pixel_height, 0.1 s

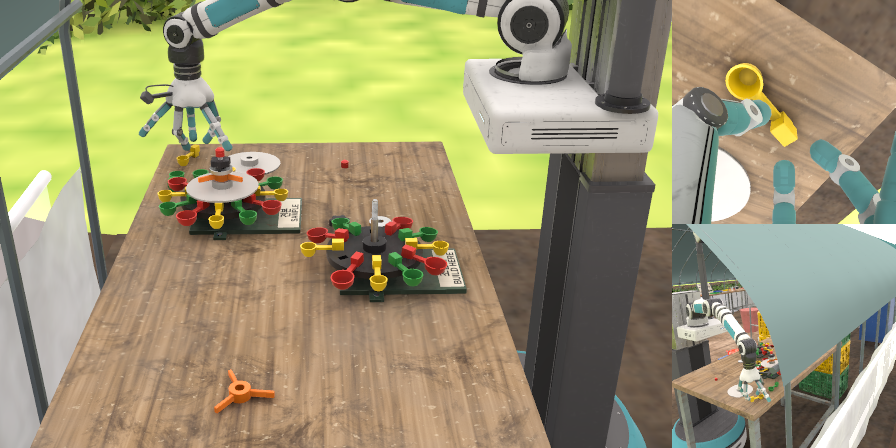R -328 681 1748, 0 100 0, 40 0 92, 43, tips 0 -29 146, 112 -36 130, 17 24 147, -17 24 147, -113 -37 129. Base. Camera 722, 0 46 89, 100 1 0

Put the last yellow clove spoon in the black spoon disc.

R194143032500500500483t500509500i500500500m494492500r506492500l501500500 B500500500
